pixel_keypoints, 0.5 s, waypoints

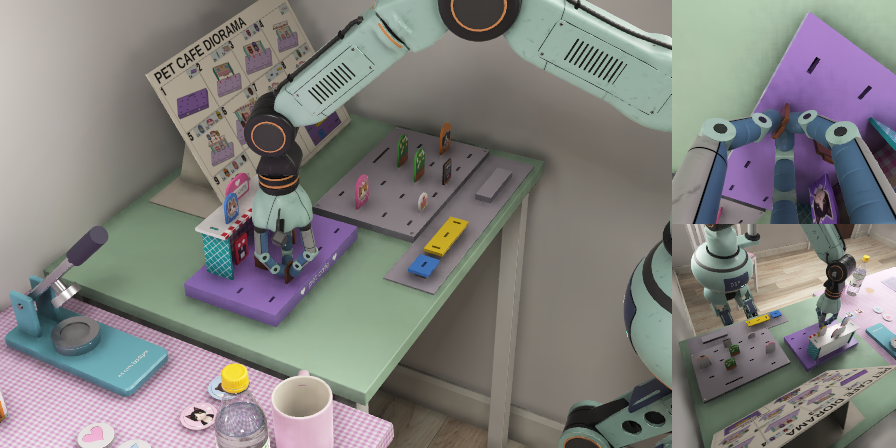R -75 66 1568, 5 83 56, -87 -23 43, 1, tips 0 -11 146, 6 4 145, -6 4 146. Base. Camera 981, -4 -82 -57

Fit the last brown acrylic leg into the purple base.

R446452494475558485431539502t500471500i528515501m469517500
